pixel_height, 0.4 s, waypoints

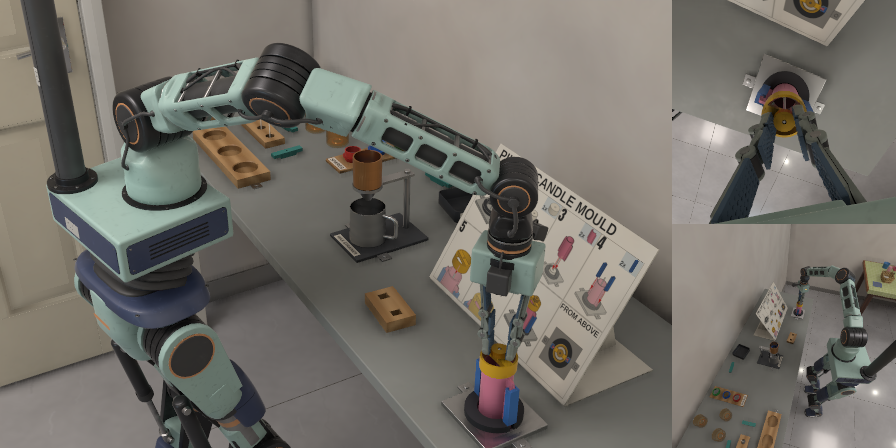R 235 924 1129, 0 100 2, 90 0 -43, 24. Base. Camera 1078, -1 53 85, 100 2 0

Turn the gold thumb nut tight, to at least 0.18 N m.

R500342154500542500490 B500500500
